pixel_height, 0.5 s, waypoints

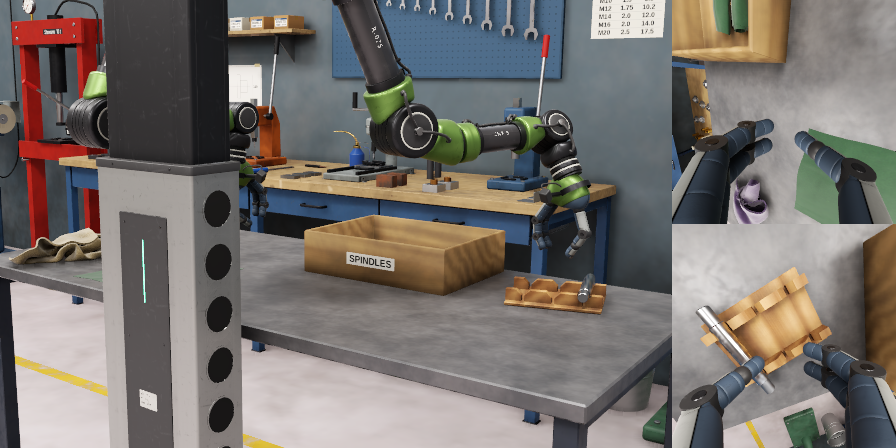R 459 343 1708, -11 99 12, -68 -16 72, 42, tips 0 -30 146, 12 29 146, -12 29 147. L -194 323 1953, 29 88 38, -53 48 -70, 23, tips 0 20 146, 12 -19 147, -12 -20 146. Base. Camera 458, 0 17 99, 100 0 0

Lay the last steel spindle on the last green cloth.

R588266077489449485501t500500500i500500500m500500500 L252215135500500500501t500500500i500500500m500500501 B500500500
